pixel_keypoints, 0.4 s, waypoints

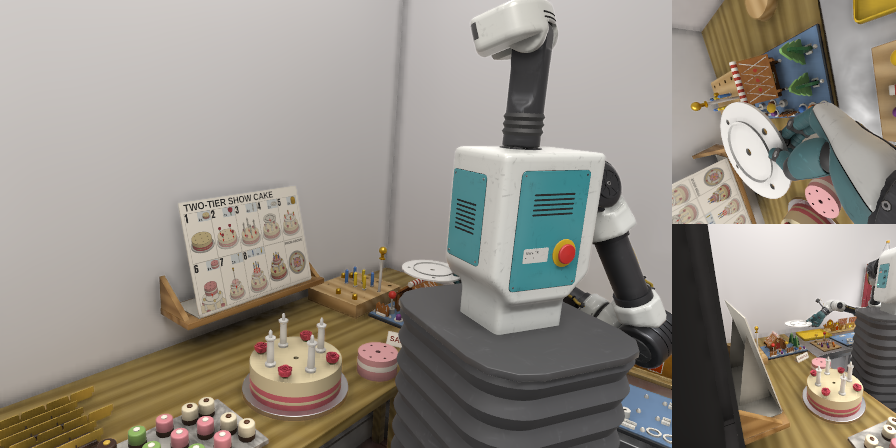R 338 151 1405, -94 -6 33, 19 72 66, 0, tips 24 42 123, 24 56 125, 6 47 122, -10 42 56, -22 42 51. Base. Camera 691, 4 -97 -25

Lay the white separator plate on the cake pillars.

R663585494617578492617585492t496547463i493470482m498486490r500500500l500500500 B500500500
